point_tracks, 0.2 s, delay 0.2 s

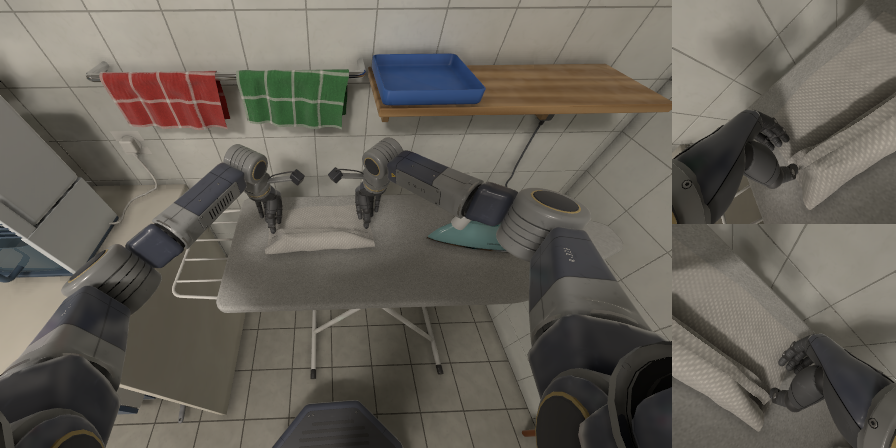R 81 -14 769, 5 87 49, -13 -48 87, 36, tips 15 21 125, 21 72 125, 4 73 125, -13 73 121, -28 75 109. L -173 0 758, 0 87 49, 0 49 -87, 36, tips 15 -21 124, 21 -72 125, 4 -73 125, -12 -73 122, -27 -75 109. Base. Camera 1494, 0 -64 -77
0: (363.3, 178.5, 0.710)
1: (365.4, 222.9, 0.744)
2: (361.1, 213.7, 0.793)
3: (0.015, 0.021, 0.125)
4: (0.021, 0.072, 0.125)
5: (0.004, 0.073, 0.125)
6: (-0.013, 0.073, 0.121)
7: (-0.028, 0.075, 0.109)
10: (269.1, 182.9, 0.699)
11: (272.1, 228.0, 0.733)
12: (276.0, 218.3, 0.782)
13: (0.015, -0.021, 0.124)
14: (0.021, -0.072, 0.125)
15: (0.004, -0.073, 0.125)
16: (-0.012, -0.073, 0.122)
17: (-0.027, -0.075, 0.109)
base: (0.000, 0.000, 0.000)

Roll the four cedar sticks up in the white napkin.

0: (363.2, 176.1, 0.707)
1: (364.3, 219.4, 0.753)
2: (360.1, 208.9, 0.799)
4: (0.021, 0.073, 0.125)
10: (269.0, 180.5, 0.697)
11: (272.9, 224.4, 0.743)
12: (276.6, 213.4, 0.789)
